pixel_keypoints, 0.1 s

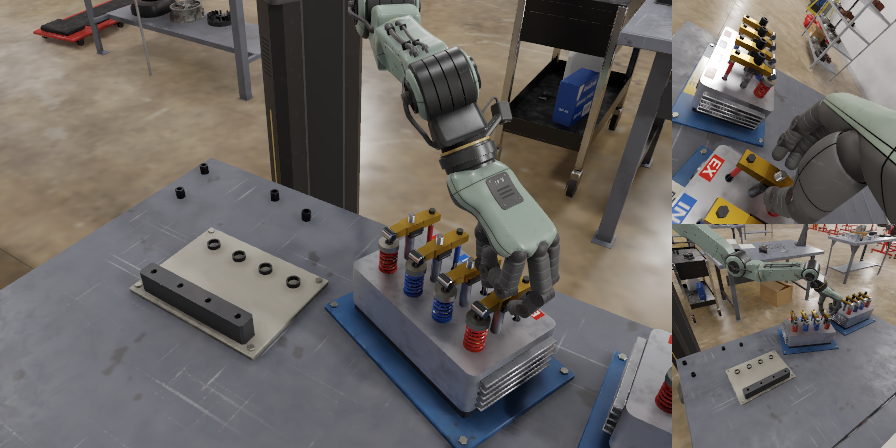R 211 79 746, 2 82 58, 57 47 -68, 32, tips 19 31 148, 31 81 150, 8 81 150, -13 49 78. Base. Camera 703, -1 -79 -61

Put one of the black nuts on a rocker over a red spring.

R685458489656566488684596491t500500500i500500500m500500500r500499501 B500500500
